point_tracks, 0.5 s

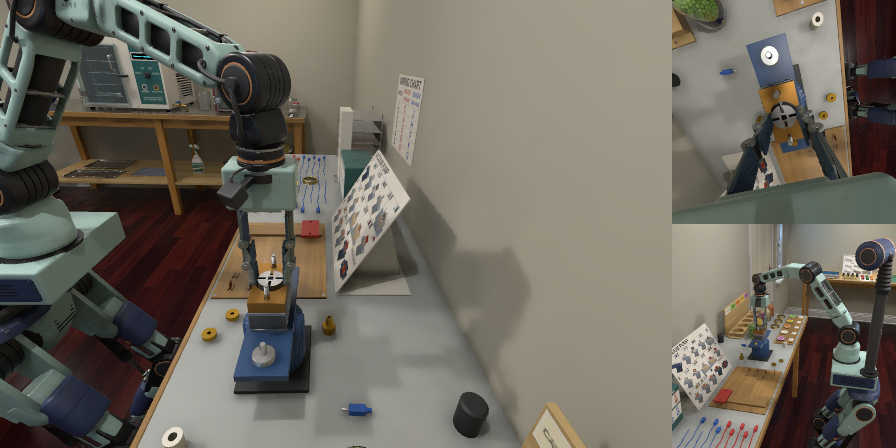R -108 76 506, -4 88 47, -100 -1 -6, 41. Base. Camera 514, 3 -88 -47
0: (263.8, 202.6, 0.450)
1: (287.9, 269.5, 0.508)
2: (250.2, 269.4, 0.504)
base: (0.000, 0.000, 0.000)

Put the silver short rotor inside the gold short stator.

0: (263.8, 202.7, 0.450)
1: (291.0, 269.6, 0.508)
2: (247.1, 269.5, 0.504)
